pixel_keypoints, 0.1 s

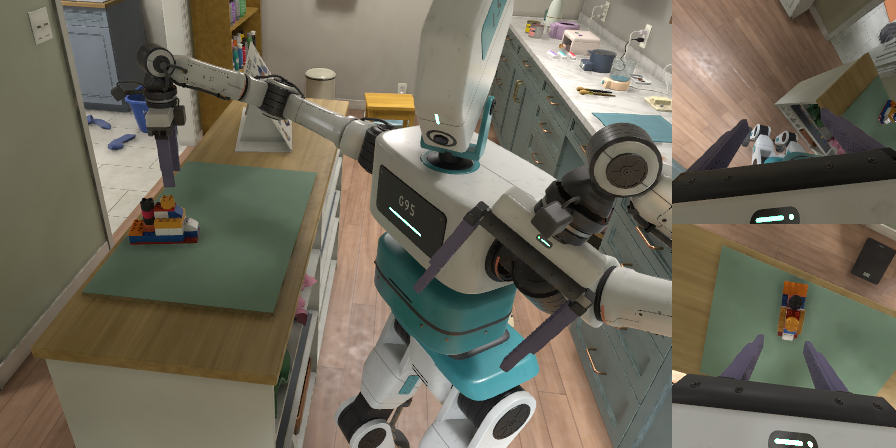R -378 -116 1227, -3 85 53, -10 -53 84, 70. L 162 119 663, -47 71 53, -72 -65 24, 128. Base. Camera 770, 4 -84 -53

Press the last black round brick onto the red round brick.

done
